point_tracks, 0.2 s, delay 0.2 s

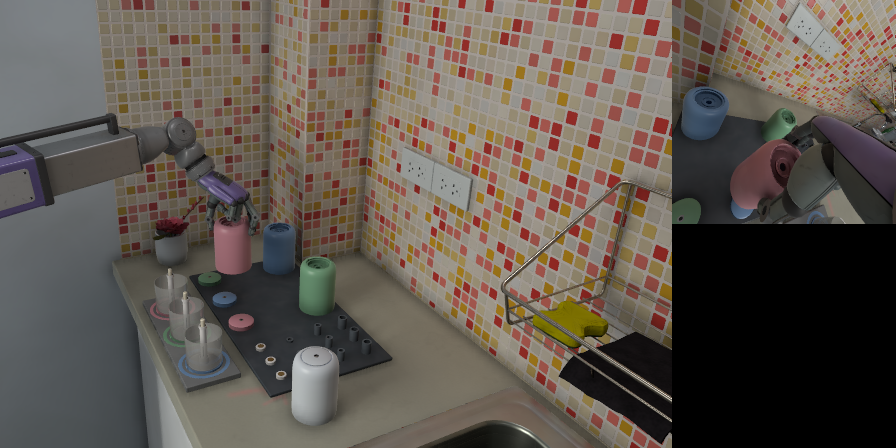R -227 6 1357, -4 91 41, 99 9 -11, 75, tips 16 1 122, 24 90 122, 6 91 123, -8 28 65, -17 31 56. Base. Camera 746, 5 -92 -40
0: (230.4, 174.3, 1.308)
1: (211.3, 223.8, 1.362)
2: (252.9, 227.7, 1.352)
3: (0.016, 0.001, 0.122)
4: (0.024, 0.090, 0.122)
5: (0.006, 0.091, 0.123)
6: (-0.008, 0.028, 0.065)
7: (-0.017, 0.031, 0.056)
base: (0.000, 0.000, 0.000)

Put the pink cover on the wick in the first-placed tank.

0: (181.4, 160.3, 1.249)
1: (166.3, 212.6, 1.302)
2: (202.3, 216.8, 1.291)
3: (0.017, 0.022, 0.121)
4: (0.022, 0.076, 0.123)
5: (0.006, 0.083, 0.123)
6: (-0.008, 0.029, 0.063)
7: (-0.016, 0.031, 0.057)
